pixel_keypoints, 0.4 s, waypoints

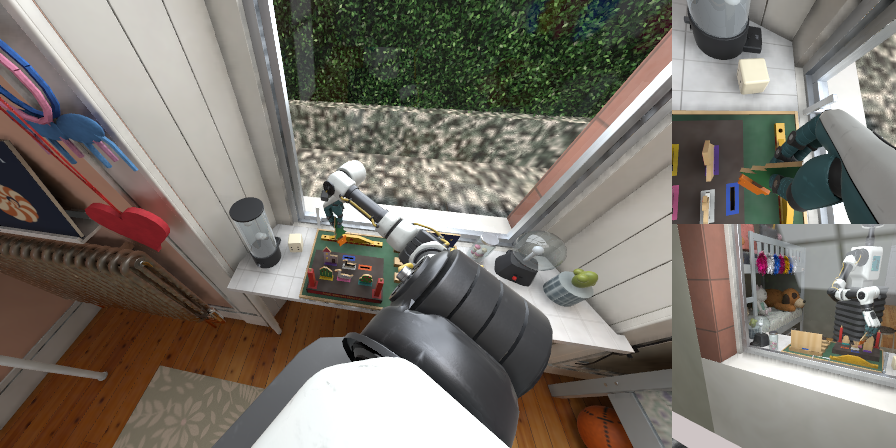R 5 1 833, 21 85 49, -69 -22 69, 1, tips 15 38 124, 23 54 125, 6 54 125, -10 43 56, -22 42 51. Base. Head -47 49. Camera 1546, -1 -64 -77

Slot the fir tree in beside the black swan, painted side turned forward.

R493455501501499506499498497t502517493i499490496m500492496r500500500l501499501 B503520448 E500500
